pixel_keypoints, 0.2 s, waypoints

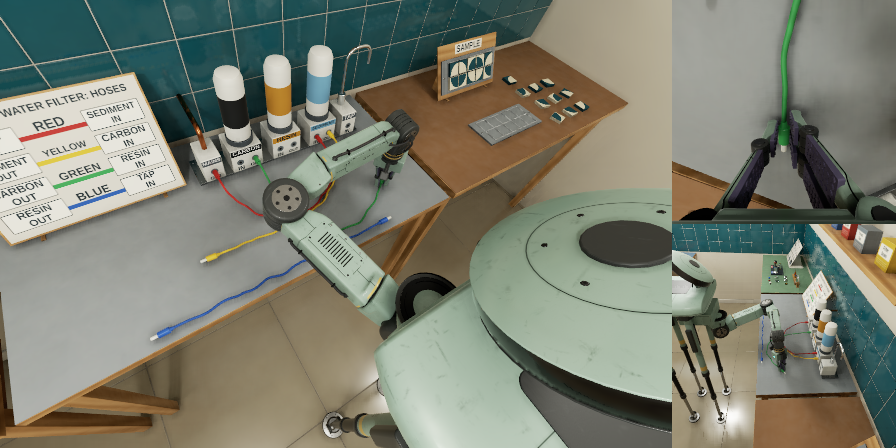R 152 -144 1007, -5 40 92, -94 -33 9, 14. Base. Camera 1616, 11 -54 -83

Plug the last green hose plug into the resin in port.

R554395488549430489543427488 B500500500
